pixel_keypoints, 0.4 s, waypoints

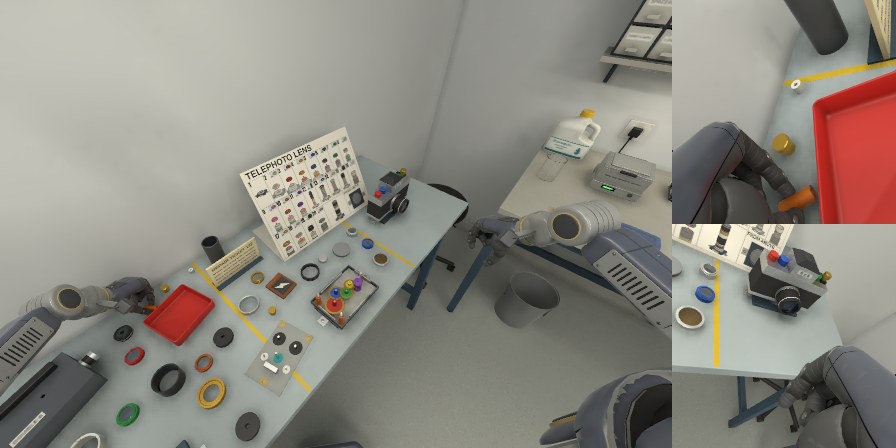R 346 69 651, 0 70 71, -28 -68 68, 25, tips 15 19 124, 15 74 126, 6 44 74, -10 41 66, -22 39 59. L -513 224 738, 0 71 71, -6 71 -71, 1, tips 15 -35 125, 16 -58 126, 6 -44 68, -10 -41 60, -22 -40 54. Base. Camera 701, 0 -71 -71

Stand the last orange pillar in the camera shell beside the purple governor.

R663488499649554496635529503t500500500i500500500m500500500r500500500l500500500 L282574466307616474310609467t501494498i501506498m500500500r500500500l500500500 B500500500
